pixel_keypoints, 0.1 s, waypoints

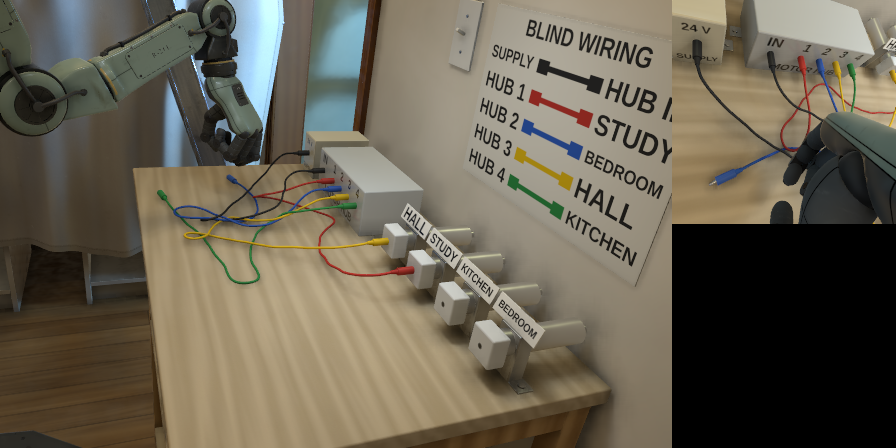R -227 -133 1134, -48 72 50, 80 60 -10, 9, tips 22 36 129, 23 77 131, 8 52 89, -14 48 79. Base. Camera 1315, 11 -89 -44

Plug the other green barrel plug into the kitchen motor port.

R353332456324421419343428434t500500500i500500500m500500500r500500500 B500500500
